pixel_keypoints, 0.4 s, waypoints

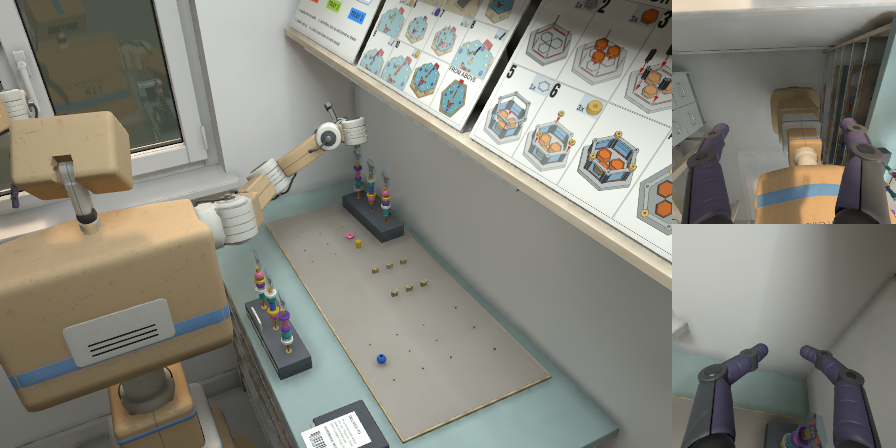R -30 -295 1704, -34 -21 92, 84 -50 20, 37, tips 0 -27 146, 0 27 147. L -725 -72 1398, 5 83 55, 91 -27 33, 126, tips 0 75 146, 0 -74 147. Base. Camera 1001, -5 -83 -56

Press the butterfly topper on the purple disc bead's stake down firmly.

R498356502475357501491345500t500500500i500500500 L196391500243445500181467500 B500500500
